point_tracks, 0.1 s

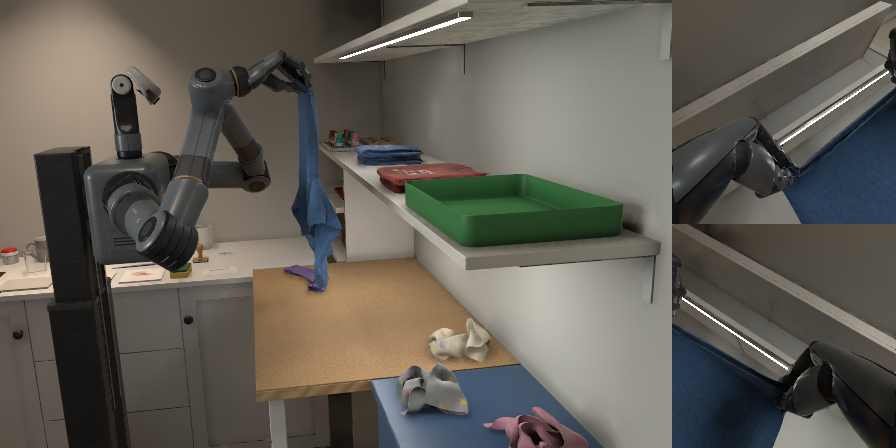R -74 -315 1382, 83 36 42, 40 -91 -3, 0, tips 15 39 124, 24 50 125, 6 50 126, -13 47 121. L -104 -369 1624, 89 46 -1, -44 86 26, 0, tips 16 -36 124, 24 -51 125, 6 -52 126, -13 -48 121. Base. Camera 1463, -4 -97 -22
0: (254.6, 58.1, 1.331)
1: (300.1, 87.2, 1.382)
2: (303.7, 79.1, 1.382)
3: (0.015, 0.039, 0.124)
4: (0.024, 0.050, 0.125)
5: (0.006, 0.050, 0.126)
6: (-0.013, 0.047, 0.121)
10: (255.3, 63.1, 1.625)
11: (294.0, 87.2, 1.626)
12: (297.2, 80.2, 1.621)
13: (0.016, -0.036, 0.124)
14: (0.024, -0.051, 0.125)
15: (0.006, -0.052, 0.126)
16: (-0.013, -0.048, 0.121)
base: (0.000, 0.000, 0.000)

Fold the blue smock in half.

0: (254.4, 58.0, 1.331)
1: (300.0, 87.1, 1.382)
2: (303.6, 78.9, 1.381)
3: (0.021, 0.073, 0.108)
4: (0.022, 0.031, 0.116)
5: (0.006, 0.038, 0.120)
10: (255.2, 63.1, 1.625)
11: (293.9, 87.1, 1.627)
12: (297.1, 80.2, 1.622)
13: (0.021, -0.070, 0.108)
14: (0.022, -0.030, 0.115)
15: (0.006, -0.040, 0.120)
16: (-0.012, -0.048, 0.121)
base: (-0.009, 0.000, 0.003)
